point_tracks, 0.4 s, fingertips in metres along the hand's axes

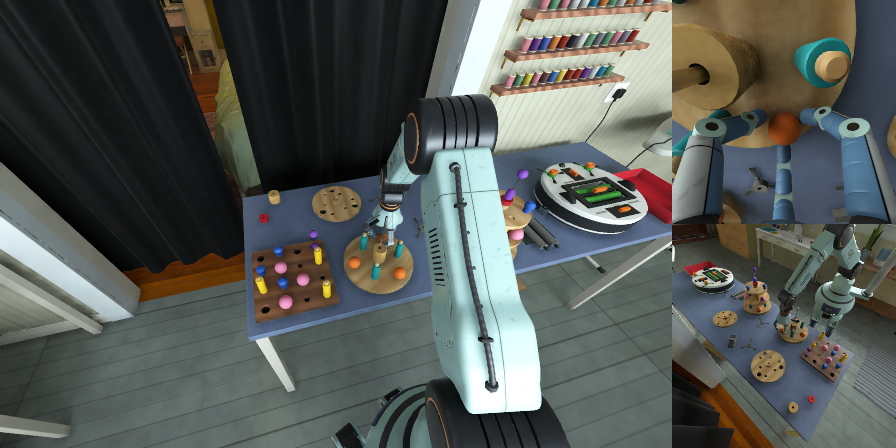R 159 44 910, 0 67 74, -17 -73 66, 43, tips 0 -30 147, 25 14 146, -26 15 147. Base. Camera 745, 0 -67 -74
0: (387.1, 211.2, 0.821)
1: (384.8, 243.4, 0.890)
2: (379.4, 229.1, 0.931)
3 thumb: (0.000, -0.030, 0.147)
4 index: (0.025, 0.014, 0.146)
5 middle: (-0.026, 0.015, 0.147)
base: (0.000, 0.000, 0.000)

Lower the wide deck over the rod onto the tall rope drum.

0: (387.6, 208.6, 0.813)
1: (385.5, 241.8, 0.880)
2: (379.6, 226.6, 0.924)
3 thumb: (0.000, -0.032, 0.147)
4 index: (0.028, 0.016, 0.146)
5 middle: (-0.027, 0.015, 0.147)
